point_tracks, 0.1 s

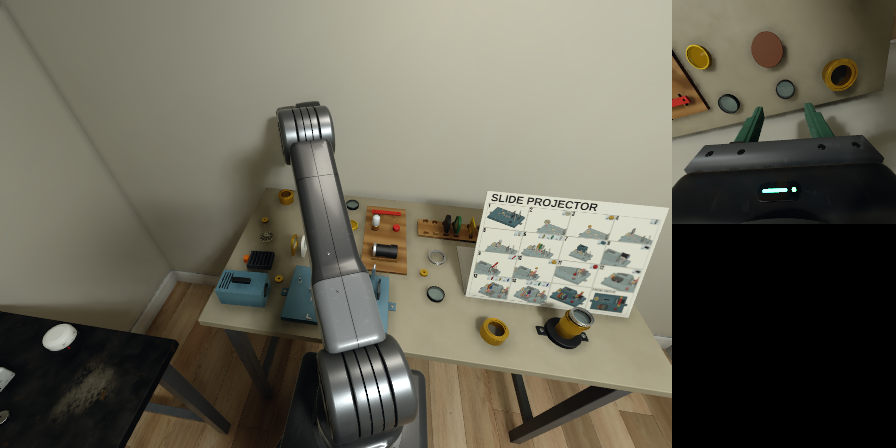R -76 -166 1064, 1 72 70, -95 -22 24, 58. Base. Camera 751, 0 -71 -71
0: (311.2, 145.3, 0.981)
1: (324.0, 177.9, 1.055)
2: (303.2, 173.9, 1.074)
base: (0.000, 0.000, 0.000)

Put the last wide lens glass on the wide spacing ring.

0: (311.6, 155.7, 1.009)
1: (323.9, 186.7, 1.084)
2: (303.7, 182.6, 1.102)
